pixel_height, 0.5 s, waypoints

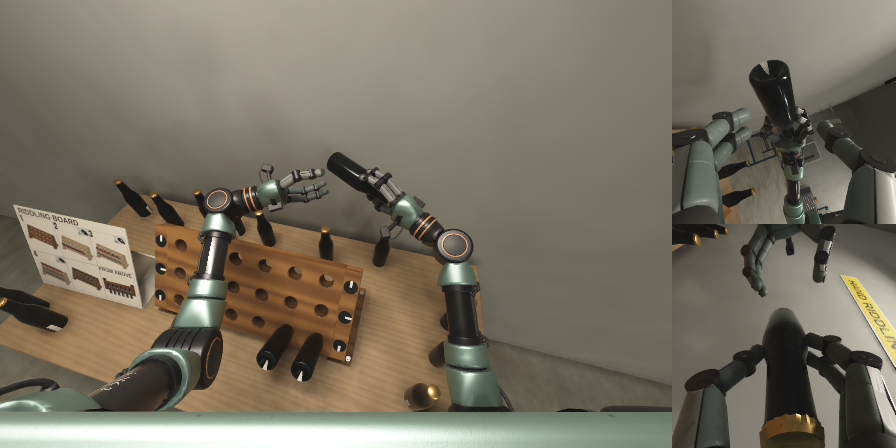R 77 417 451, -69 -9 72, -8 -98 -20, 41, tips 0 -29 145, 12 30 146, -12 28 146. L -39 416 459, 96 -12 24, -1 -91 -41, 73, tips 0 46 145, 12 -45 147, -12 -45 147. Base. Head 0 52. Camera 862, 0 78 62, 100 0 0

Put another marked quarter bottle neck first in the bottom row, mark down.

R365180458501502513485t500532487i500473491m500475492 L322173459485500494501t500500500m500500500 B500500500 E499500
